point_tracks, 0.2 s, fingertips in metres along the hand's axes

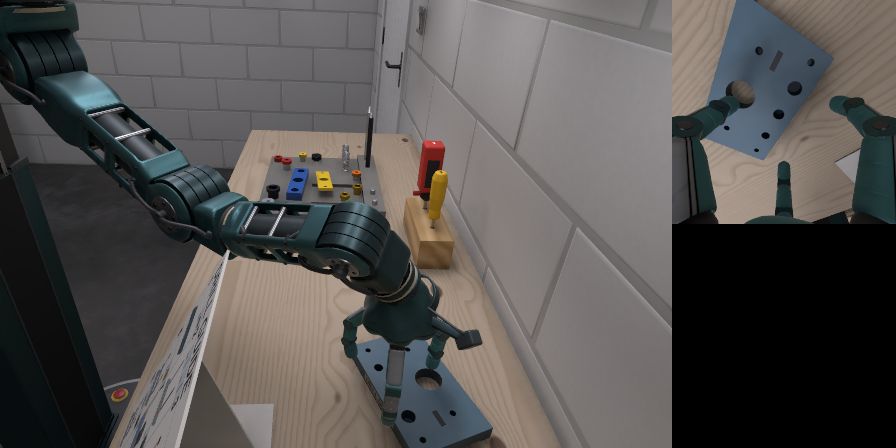R 75 205 618, -4 86 50, -93 16 -34, 116, tips 0 -66 153, 58 33 152, -57 33 153. Base. Camera 547, 4 -86 -51
0: (399.5, 304.6, 0.557)
1: (432.0, 359.0, 0.641)
2: (344.3, 385.5, 0.595)
3 thumb: (0.000, -0.066, 0.153)
4 index: (0.058, 0.033, 0.152)
5 middle: (-0.057, 0.033, 0.153)
base: (0.000, 0.000, 0.000)

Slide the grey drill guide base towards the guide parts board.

0: (399.2, 313.7, 0.567)
1: (431.2, 366.1, 0.650)
2: (344.9, 392.7, 0.604)
5 middle: (-0.058, 0.033, 0.153)
